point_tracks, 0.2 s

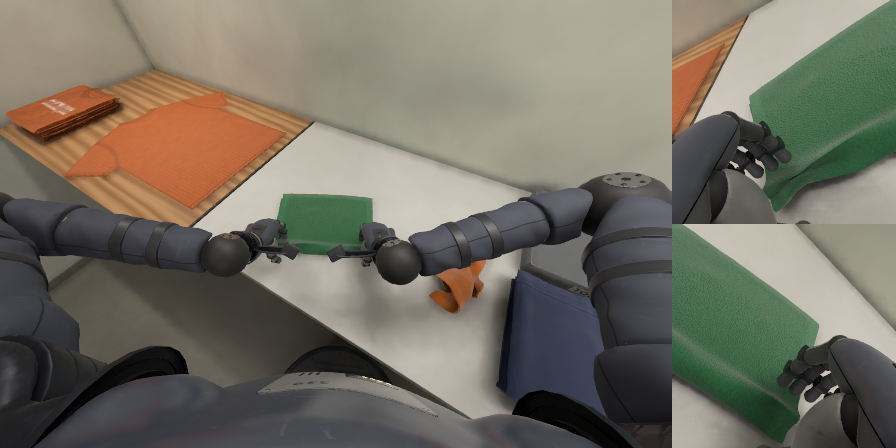R 74 69 589, -9 50 86, 3 -86 50, 54, tips 15 12 124, 21 81 125, 4 81 125, -13 82 121, -28 84 109. L -149 61 595, 9 51 86, -3 86 -51, 54, tips 14 -12 124, 21 -81 125, 4 -82 125, -13 -82 121, -27 -84 109. Base. Head 6 54. Camera 563, 0 -58 -81
0: (373.9, 227.0, 0.485)
1: (363.6, 262.6, 0.570)
2: (362.8, 236.6, 0.607)
3: (0.015, 0.012, 0.124)
4: (0.021, 0.081, 0.125)
5: (0.004, 0.081, 0.125)
6: (-0.013, 0.082, 0.121)
7: (-0.028, 0.084, 0.109)
10: (262.6, 223.1, 0.493)
11: (276.9, 259.1, 0.577)
12: (281.3, 233.6, 0.614)
13: (0.014, -0.012, 0.124)
14: (0.021, -0.081, 0.125)
15: (0.004, -0.082, 0.125)
16: (-0.013, -0.082, 0.121)
17: (-0.027, -0.084, 0.109)
base: (0.000, 0.000, 0.000)
head: (0.099, 0.948)

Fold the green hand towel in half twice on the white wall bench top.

0: (372.6, 224.6, 0.491)
1: (362.7, 261.4, 0.572)
2: (361.8, 235.9, 0.612)
4: (0.021, 0.082, 0.125)
5: (0.004, 0.082, 0.125)
10: (265.3, 221.0, 0.496)
11: (278.4, 258.2, 0.578)
12: (282.9, 233.1, 0.617)
13: (0.015, -0.012, 0.124)
